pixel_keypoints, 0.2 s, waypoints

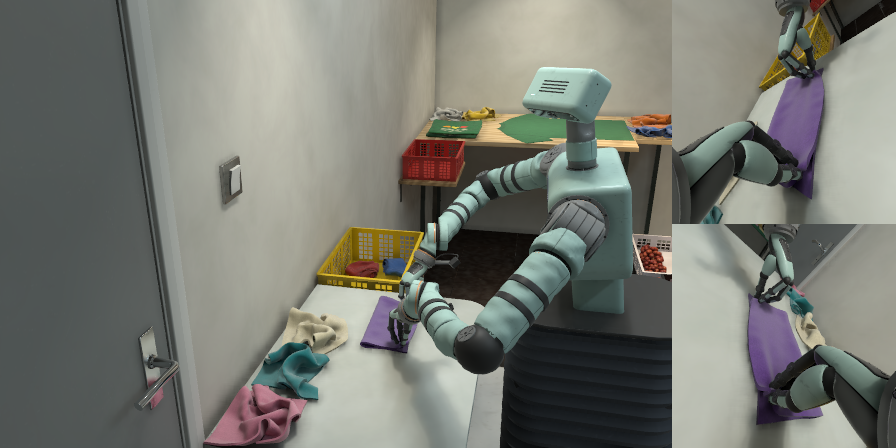R 208 221 1803, -2 95 32, -82 17 -54, 0, tips 12 31 105, 20 42 106, 4 42 105. L 162 291 1624, 1 91 42, 51 36 -78, 0, tips 15 -30 106, 19 -42 106, 3 -40 104. Base. Camera 997, -3 -93 -36

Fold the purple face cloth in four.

R575558501t503523490i496486493m500493496 L564612501t501473489i497516492m501505497 B500500500
